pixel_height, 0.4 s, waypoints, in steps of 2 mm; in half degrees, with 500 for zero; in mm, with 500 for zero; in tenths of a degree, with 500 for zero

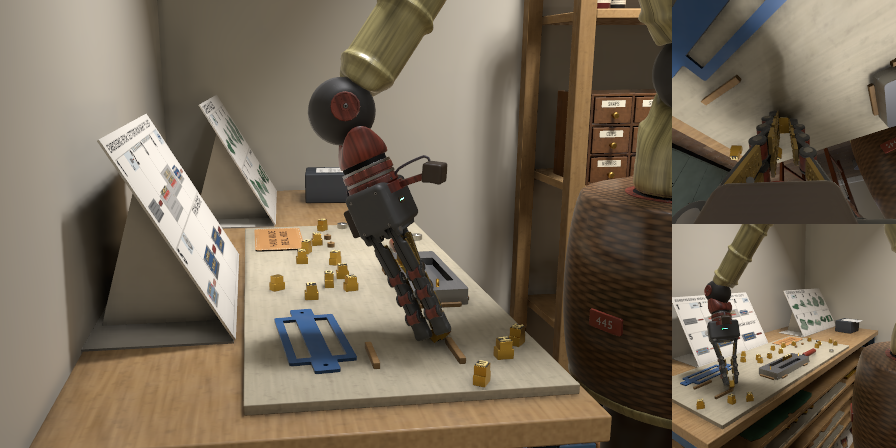R 115 315 850, 39 91 -16, 39 0 92, 14. Base. Camera 1197, 0 22 97, 100 1 0

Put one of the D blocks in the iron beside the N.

R430305449500500500495 B500500500
